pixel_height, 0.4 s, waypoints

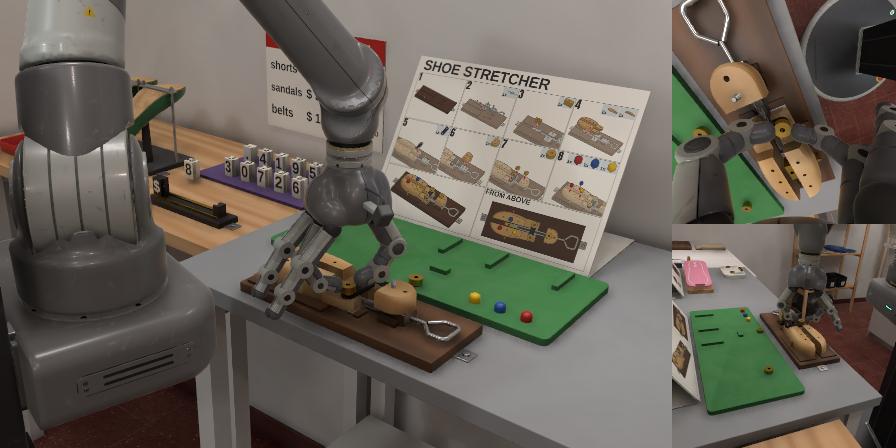R 19 496 960, 0 100 0, -92 0 -40, 17, tips 0 -22 158, 30 114 166, 0 18 160, -30 113 166. Camera 547, 0 39 92, 100 -1 0

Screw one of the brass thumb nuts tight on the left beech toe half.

R348286051500403500502t500498500i500500500m500500500r500501499
